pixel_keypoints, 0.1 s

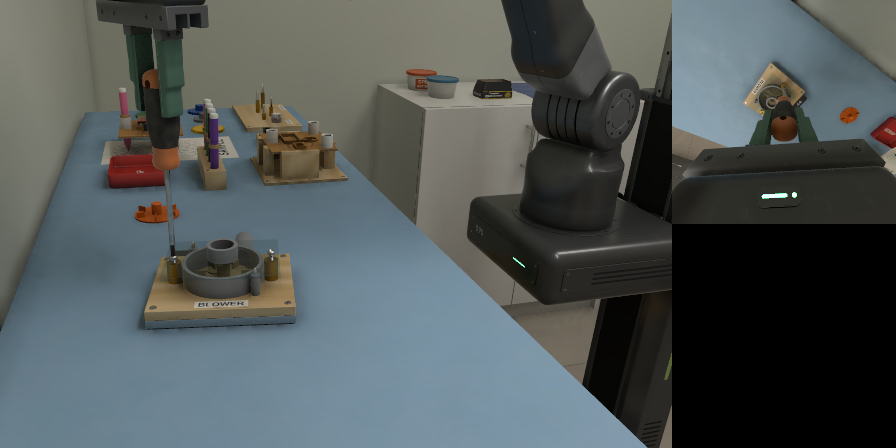R -177 -123 612, -3 92 39, -78 -26 57, 31. Base. Camera 1172, 3 -92 -38

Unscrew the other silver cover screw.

R313138502342327516307321489 B500500500
